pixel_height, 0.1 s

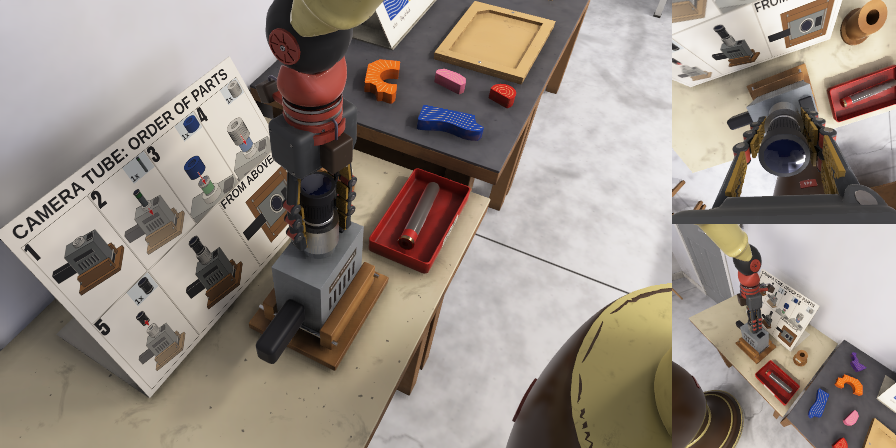R -23 560 490, 1 100 -1, 73 0 69, 54. Camera 756, 0 75 66, 100 0 0

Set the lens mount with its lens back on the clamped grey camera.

R317225190500500500490
